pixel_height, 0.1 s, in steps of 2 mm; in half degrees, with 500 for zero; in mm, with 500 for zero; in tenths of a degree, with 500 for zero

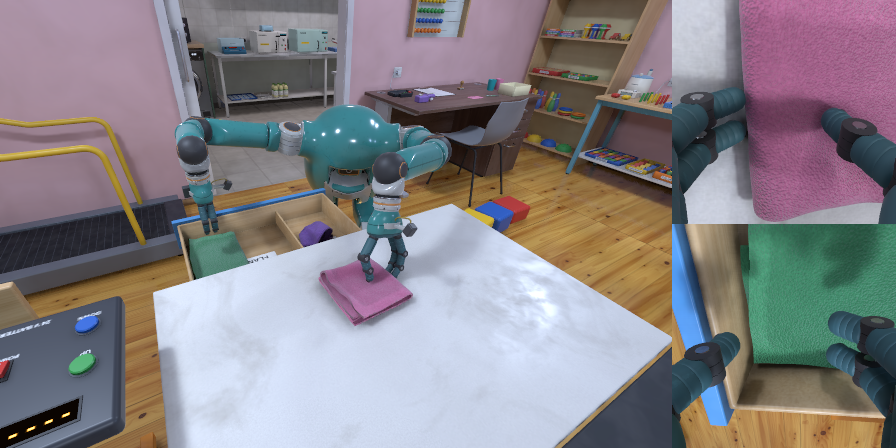R -367 532 798, -6 99 11, 48 12 -87, 56, tips 0 -37 146, 12 36 147, -12 36 147. L 118 493 548, -2 93 -36, -83 -22 -51, 48, tips 0 33 146, 12 -32 147, -12 -33 146. Base. Camera 1279, 2 55 83, 100 -3 0

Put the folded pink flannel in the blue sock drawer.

R206208383484500492500t500500500i500500500m500500500 L378274391500500500492t500495500i500505500m500504501 B500500500
